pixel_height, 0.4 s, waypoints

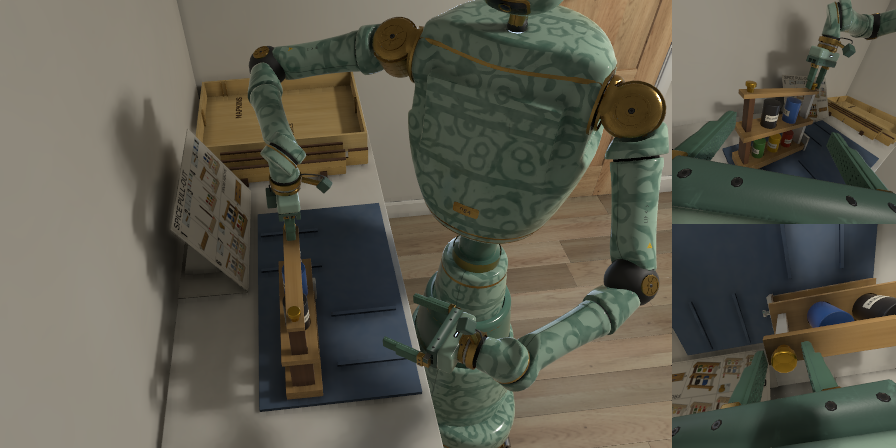R -139 941 956, -3 100 -1, 15 -1 -99, 42. L 100 920 672, -83 11 54, 55 1 84, 110. Base. Camera 1250, -2 70 72, 100 3 0

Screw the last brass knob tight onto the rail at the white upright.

R289227309501390500500 L404320330500499500500 B500500500
